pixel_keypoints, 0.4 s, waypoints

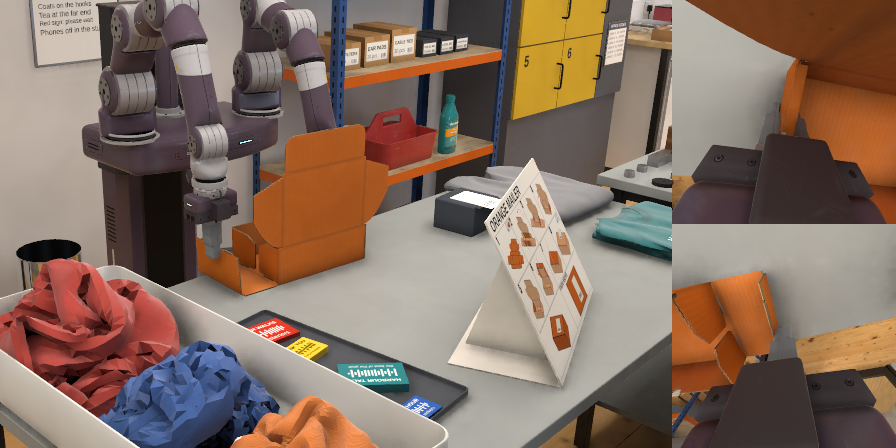R -245 53 1736, -1 94 35, -75 22 -62, 0. L 22 42 1952, 22 97 7, -75 21 -63, 14. Base. Camera 731, 3 -94 -34

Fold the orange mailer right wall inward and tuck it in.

R373476504387556511363566497 L498453502505533502514529500 B500500500
